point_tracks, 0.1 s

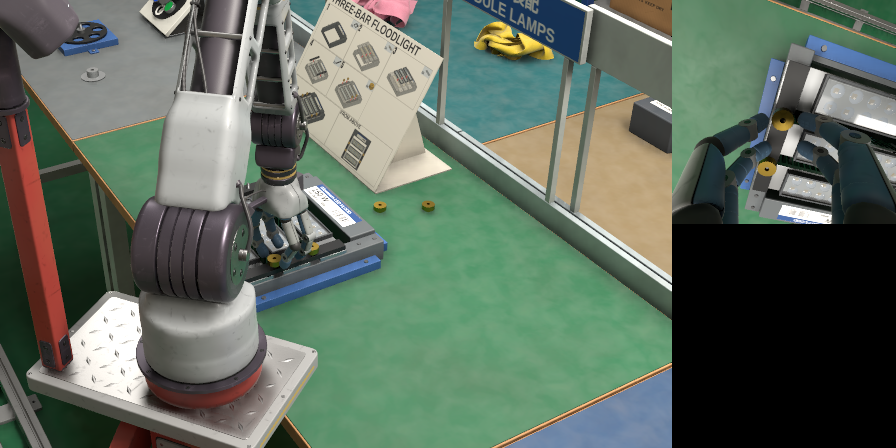R -95 46 1803, 0 83 56, -75 -37 55, 31, tips 19 -24 146, 18 24 147, -18 23 146, -18 -23 147. Base. Camera 1128, 0 -83 -56
0: (278.4, 191.1, 1.736)
1: (291.3, 255.4, 1.789)
2: (269.8, 244.1, 1.817)
3: (0.019, -0.024, 0.146)
4: (0.018, 0.024, 0.147)
5: (-0.018, 0.023, 0.146)
6: (-0.018, -0.023, 0.147)
base: (0.000, 0.000, 0.000)

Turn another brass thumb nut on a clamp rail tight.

0: (273.0, 189.9, 1.739)
1: (289.9, 249.7, 1.803)
2: (261.0, 247.1, 1.810)
